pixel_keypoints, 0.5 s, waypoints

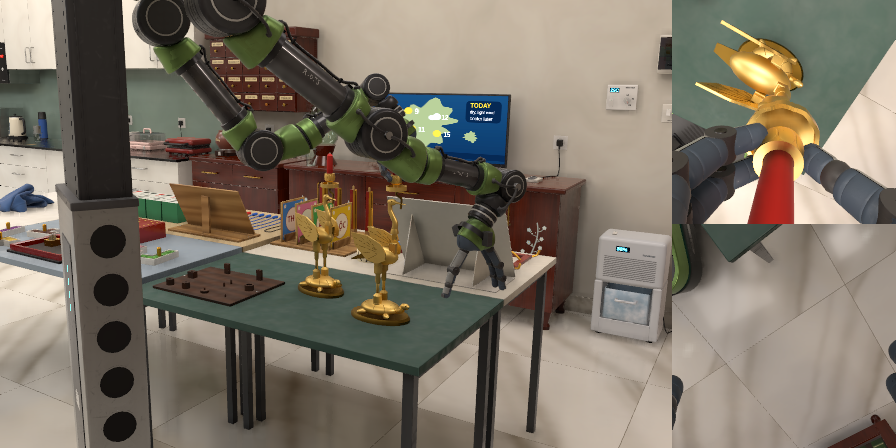R 305 139 1486, -1 98 21, 88 -9 46, 126, tips 0 -75 146, 12 74 147, -12 74 147. L 164 -128 1792, -2 98 21, 99 5 -16, 19, tips 0 17 145, 12 -19 146, -12 -19 147. Base. Camera 1377, 1 -98 -21

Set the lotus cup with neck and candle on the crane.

R638513500609599500660585500 L562360501564426501555427500t500476489i500520491m500521492 B500500500
